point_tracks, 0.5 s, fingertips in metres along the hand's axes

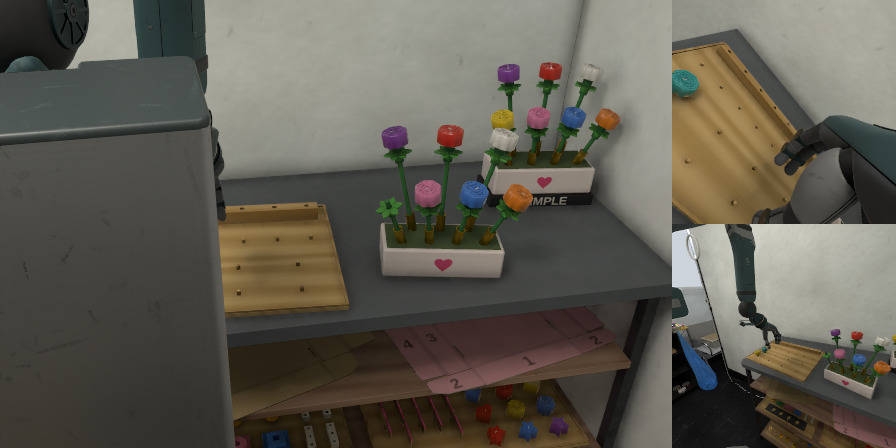R -178 0 1009, 16 84 51, -10 -50 86, 50, tips 15 14 125, 24 79 125, 6 79 126. Base. Camera 669, 2 -86 -51
0: (190.8, 148.9, 0.948)
1: (211.3, 235.6, 0.979)
2: (213.8, 211.3, 1.039)
3 thumb: (0.015, 0.014, 0.125)
4 index: (0.024, 0.079, 0.125)
5 middle: (0.006, 0.079, 0.126)
base: (0.000, 0.000, 0.000)

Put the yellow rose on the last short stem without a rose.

0: (109.7, 172.1, 0.949)
1: (150.9, 249.4, 0.995)
2: (138.5, 226.5, 1.048)
3 thumb: (0.015, 0.013, 0.125)
5 middle: (0.006, 0.080, 0.126)
